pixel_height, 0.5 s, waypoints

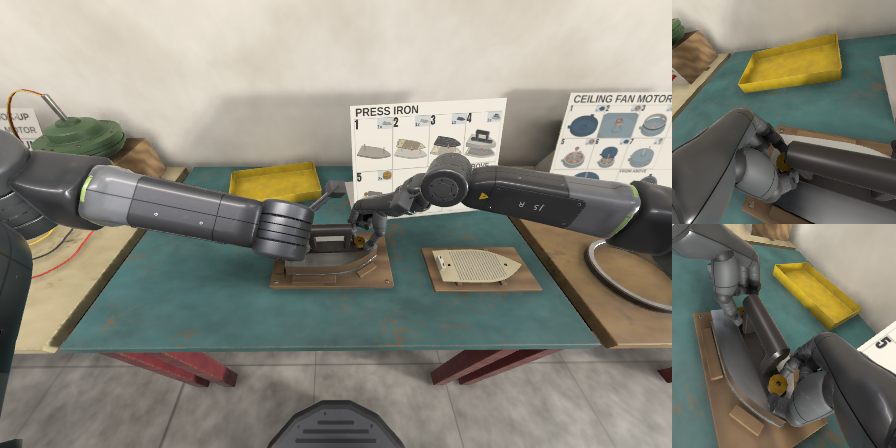R 57 405 328, -20 96 -21, -71 1 70, 12, tips 17 28 124, 15 66 125, 7 44 65, -9 41 58, -22 40 53. L -80 405 319, 23 96 18, 64 -1 -77, 11, tips 15 -29 124, 15 -66 125, 6 -44 63, -10 -40 57, -22 -41 52. Base. Head 0 37. Camera 478, 0 73 68, 100 0 0

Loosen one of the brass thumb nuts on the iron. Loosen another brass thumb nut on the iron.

R359240073500587499503t499498500i500502500m500500502r500499502l501500502 L299242073500613500504t500503500i500499500m500501507r500501504l500501503 B500500500 E501500
